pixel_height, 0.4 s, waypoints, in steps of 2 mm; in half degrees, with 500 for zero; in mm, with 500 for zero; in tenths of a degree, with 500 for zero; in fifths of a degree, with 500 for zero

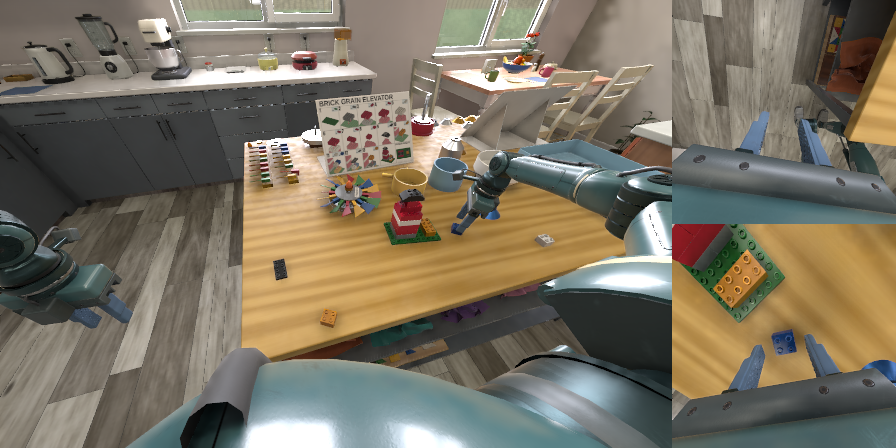R 395 495 527, -15 99 6, 37 0 93, 56. L -409 406 181, -1 100 0, 98 1 18, 41. Base. Head -20 44. Camera 1337, 0 69 72, 100 0 0

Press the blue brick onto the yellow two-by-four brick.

R458226410 L107317465 B500500500
